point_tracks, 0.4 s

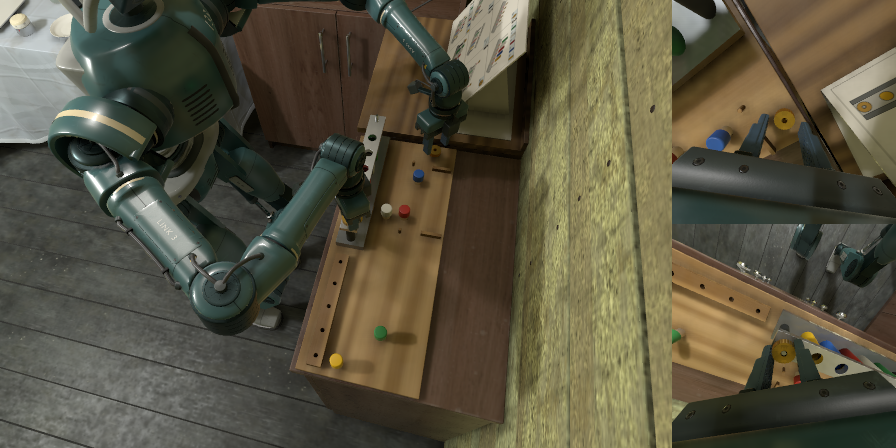R 28 -13 922, 8 49 87, -40 -79 48, 29. L 245 -195 1087, 7 49 87, 86 -48 20, 42. Base. Camera 917, -7 -49 -87
0: (345.1, 184.2, 0.817)
1: (353.3, 226.1, 0.910)
2: (343.6, 207.8, 0.933)
10: (442.3, 108.5, 0.983)
11: (445.4, 137.8, 1.093)
12: (424.9, 149.0, 1.081)
base: (0.000, 0.000, 0.000)

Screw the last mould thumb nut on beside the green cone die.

0: (345.5, 184.8, 0.818)
1: (347.6, 221.3, 0.918)
2: (349.4, 212.9, 0.927)
10: (441.0, 114.5, 1.000)
11: (444.2, 142.8, 1.111)
12: (424.0, 153.8, 1.098)
